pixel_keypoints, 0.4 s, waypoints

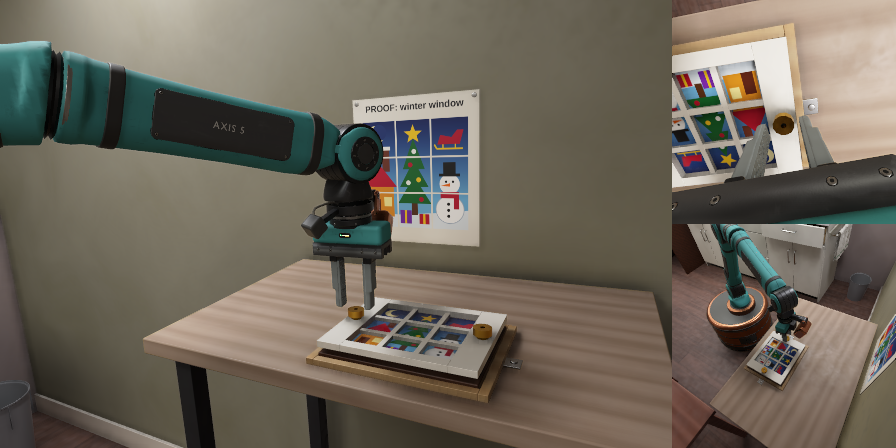R 30 116 742, 6 98 20, -91 -3 42, 36. Camera 326, -6 -98 -20

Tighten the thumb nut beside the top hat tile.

R514493498533601532503613465
